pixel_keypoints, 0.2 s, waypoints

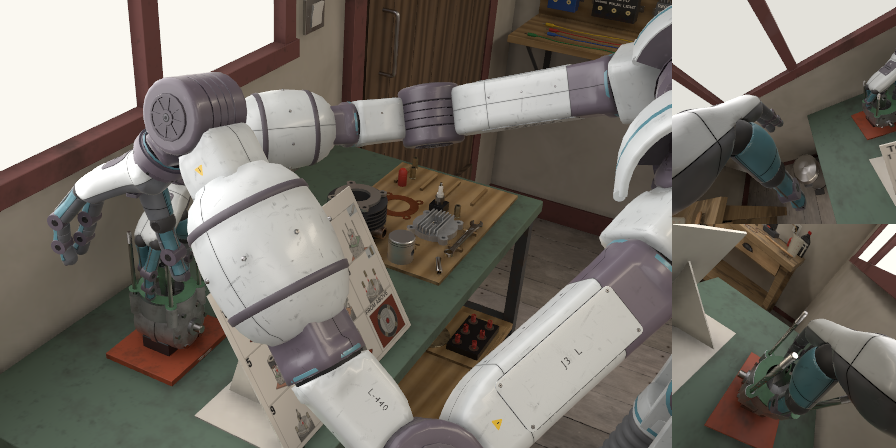R -299 94 1553, -3 86 51, -48 43 -76, 47, tips 22 12 154, 22 105 155, 9 54 84. L -258 41 1083, -3 86 51, 95 19 -25, 119, tips 21 14 152, 30 -130 154, 6 -130 154. Base. Camera 1038, 3 -86 -51

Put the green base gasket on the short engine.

R327493501345564504317597498t499493499i499506499m499501510 L282420500 B500500500
